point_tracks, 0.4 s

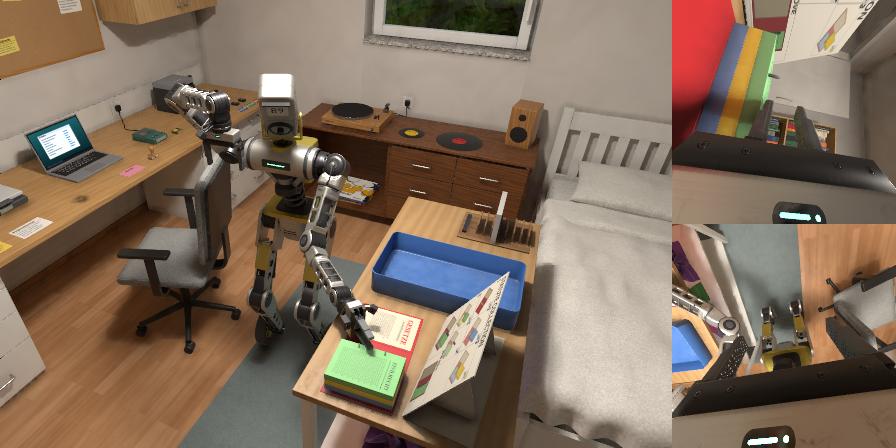R -369 -202 1567, -1 83 56, -94 -19 27, 110. L 97 342 1369, 39 51 -77, 2 -84 -55, 31. Base. Camera 1138, 1 -83 -56
0: (220.2, 128.8, 1.500)
1: (242.0, 165.7, 1.549)
2: (207.8, 159.6, 1.584)
10: (351.1, 313.0, 1.461)
11: (368.7, 333.9, 1.355)
12: (367.7, 346.0, 1.383)
base: (0.000, 0.000, 0.000)

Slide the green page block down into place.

0: (220.3, 129.0, 1.499)
1: (242.1, 165.9, 1.549)
2: (207.9, 159.7, 1.584)
10: (348.9, 300.3, 1.471)
11: (366.1, 320.2, 1.365)
12: (365.2, 332.7, 1.394)
